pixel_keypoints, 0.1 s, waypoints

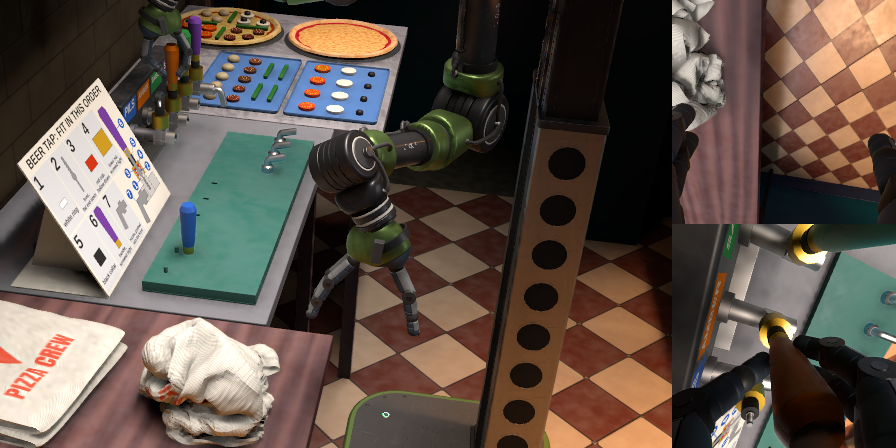R -360 -334 2144, 11 83 54, 94 -26 21, 14, tips 0 -16 144, 12 15 146, -12 15 146. L 40 134 1437, -18 92 35, 98 20 -4, 126, tips 0 75 145, 12 -74 147, -12 -74 147. Base. Camera 994, 6 -87 -50

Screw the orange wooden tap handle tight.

R324191501330270501340268499t500526486i500476489m500478489 L542523499575650500478620500 B500500500
